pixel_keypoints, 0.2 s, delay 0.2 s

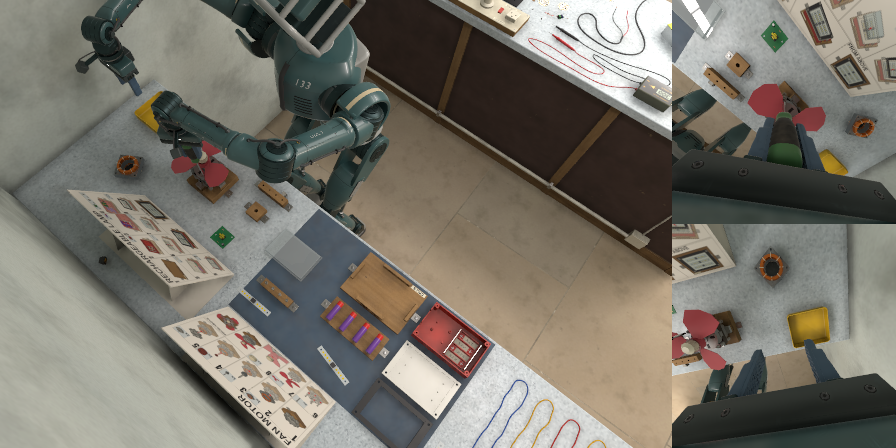R -602 -405 1405, 0 40 92, -76 -59 26, 56. L -406 -201 1355, 1 40 92, -99 -11 6, 29. Base. Camera 1422, 0 -40 -92

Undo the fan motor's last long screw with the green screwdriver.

R278248500 L346354499358386501361395498 B500500500
